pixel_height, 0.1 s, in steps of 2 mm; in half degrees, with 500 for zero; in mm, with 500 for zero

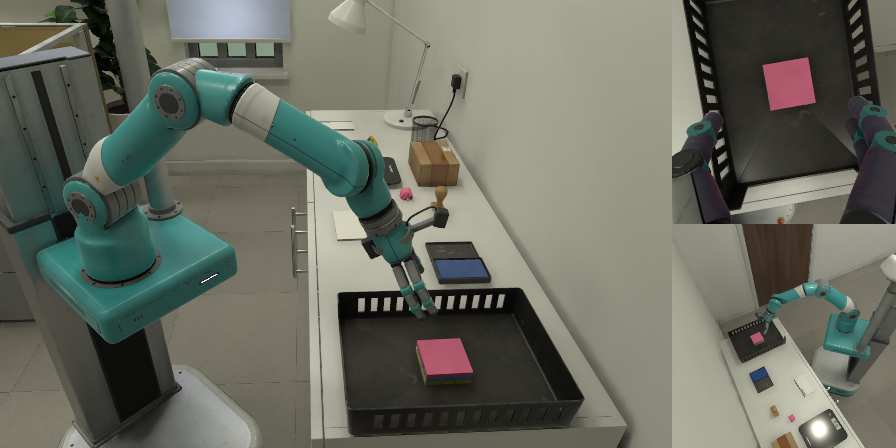R 140 500 607, 50 86 -8, -6 -6 -100, 99, tips 0 -57 122, 10 56 123, -10 56 123. Camera 1460, 1 54 84, 100 -1 0

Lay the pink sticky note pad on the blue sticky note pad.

R415281484501500501501t500500500i500499500m500501500
